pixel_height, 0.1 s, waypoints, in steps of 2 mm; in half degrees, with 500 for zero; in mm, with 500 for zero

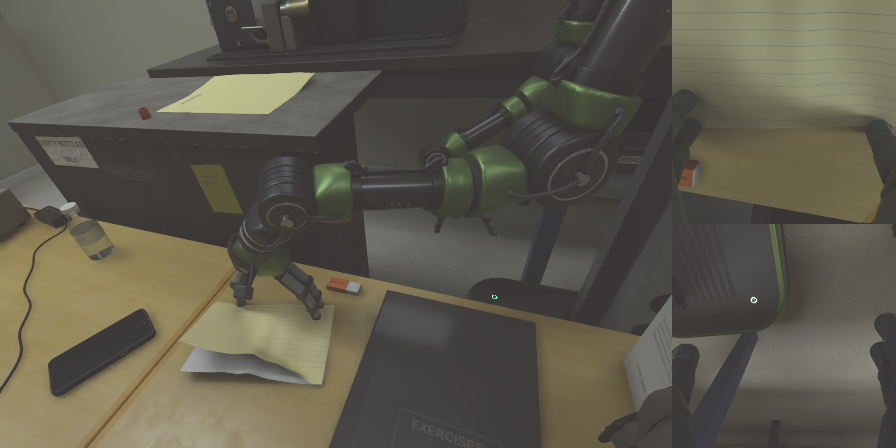R 287 631 745, 13 99 3, -90 10 43, 126, tips 0 -75 146, 12 74 147, -12 74 147. L -160 443 373, 0 100 0, -98 0 21, 126, tips 0 72 146, 12 -71 146, -12 -71 146. Camera 1219, -8 60 79, 99 13 0

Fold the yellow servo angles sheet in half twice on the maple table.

R463228294500499501500 L271292403500495500499t500500499i500500500m500500500
